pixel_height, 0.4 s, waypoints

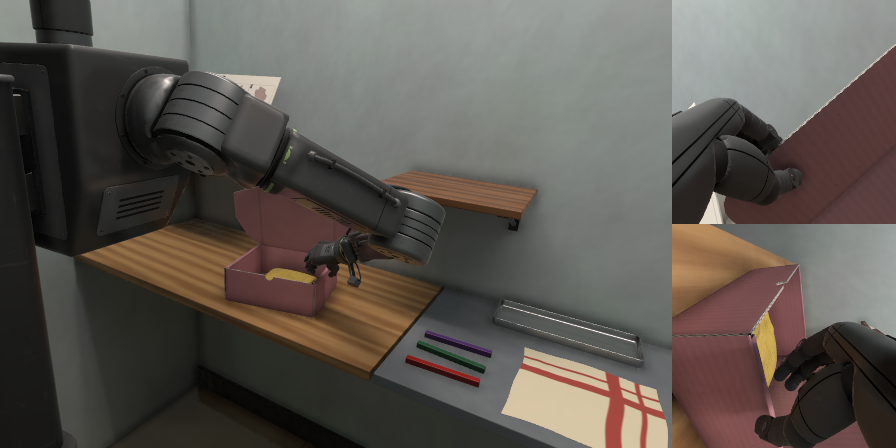R -6 428 989, 2 75 66, -97 -14 18, 32, tips 13 17 104, 18 61 105, 3 62 105, -11 62 102, -23 63 92. L -143 202 1107, 37 67 65, -33 75 -58, 0, tips 13 -36 103, 18 -48 106, 3 -45 105, -10 -43 102, -23 -44 92. Base. Camera 528, 2 29 96, 100 -7 0

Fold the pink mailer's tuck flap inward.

R322280069500500500499t500500500i500500500m500500500r500500500l500500500 L275171321500499500500t498494498i499511496m501505497r500502499l500501500 B500500500
